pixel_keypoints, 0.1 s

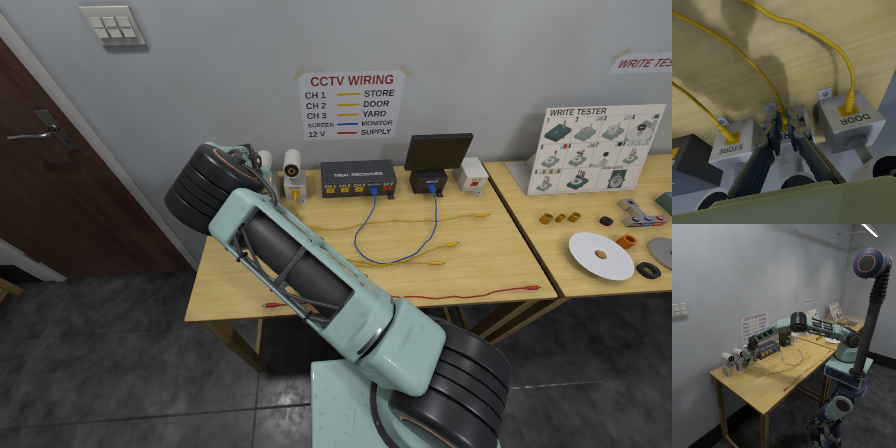R -243 -94 941, -3 23 97, -100 4 -4, 11. Base. Camera 738, 0 -62 -78

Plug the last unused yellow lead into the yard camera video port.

R421438502433457502427457502 B500500500
